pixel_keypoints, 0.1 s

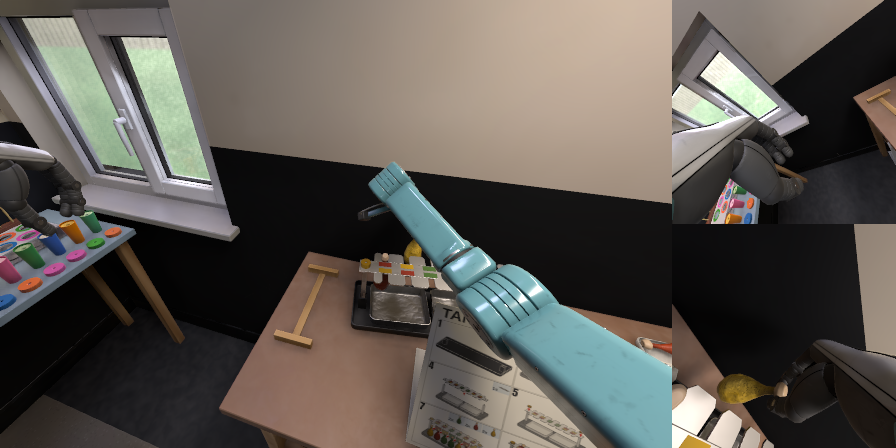R 217 18 691, 46 78 42, 30 -58 76, 7, tips 16 31 124, 15 60 126, 7 45 63. L -411 -10 398, 0 80 60, 9 59 -80, 32, tips 15 -23 124, 24 -70 125, 6 -70 125. Base. Head -6 36. Camera 642, 0 -81 -59

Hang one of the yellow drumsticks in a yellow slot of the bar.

R555475495572534500573527492t501509498i501491497m500500500 L164368499210505495237473504t500500500i500500500m500500500 B500500500
